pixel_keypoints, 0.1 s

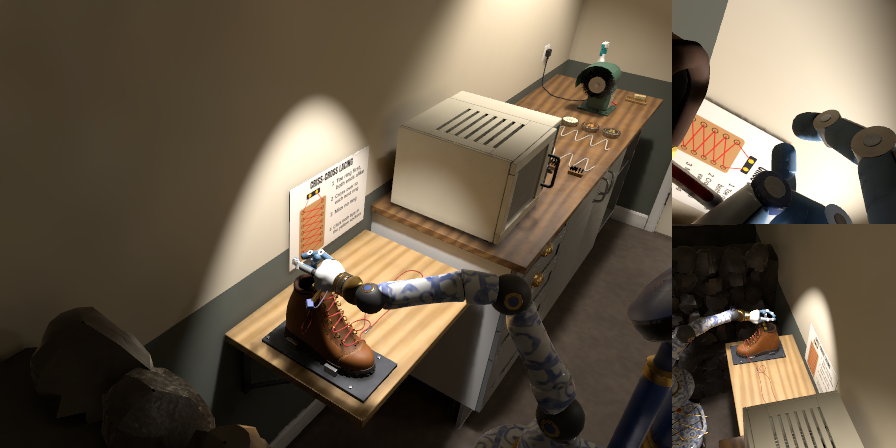R -92 102 1586, -69 -30 65, -4 -89 -46, 31, tips 0 40 75, 13 8 147, -13 8 147. Base. Camera 2038, 5 -84 -54

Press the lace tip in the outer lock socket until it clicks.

R494588510465571508463552509t500499505i501501500m500501500 B500500500
